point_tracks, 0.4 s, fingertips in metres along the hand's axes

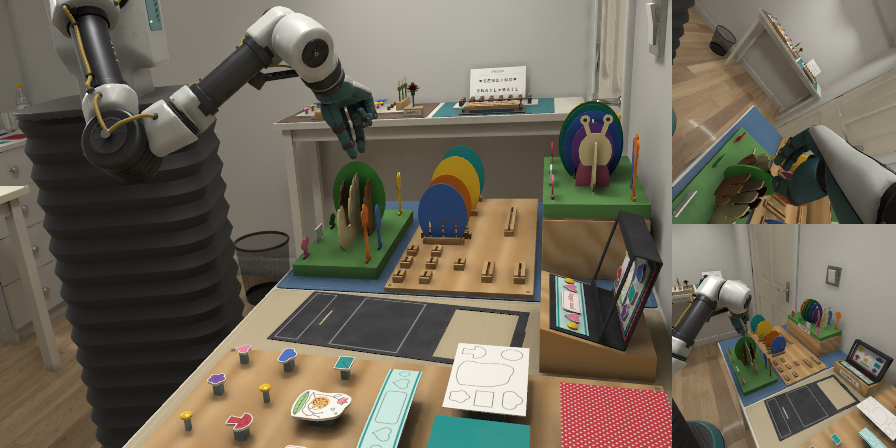R 30 -131 1082, 33 89 31, 26 -40 88, 13, tips 15 33 124, 24 61 126, 6 61 125, -10 40 66, -21 39 59. Base. Camera 383, -9 -95 -31
0: (329.4, 80.6, 1.045)
1: (350.2, 150.2, 1.068)
2: (354.7, 144.5, 1.097)
3 thumb: (0.015, 0.033, 0.124)
4 index: (0.024, 0.061, 0.126)
5 middle: (0.006, 0.061, 0.125)
6 ring: (-0.010, 0.040, 0.066)
7 little: (-0.021, 0.039, 0.059)
base: (0.000, 0.000, 0.000)

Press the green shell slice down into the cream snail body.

0: (337.3, 81.3, 1.064)
1: (353.6, 150.9, 1.079)
2: (358.7, 146.8, 1.109)
3 thumb: (0.015, 0.032, 0.124)
4 index: (0.024, 0.060, 0.126)
5 middle: (0.006, 0.062, 0.125)
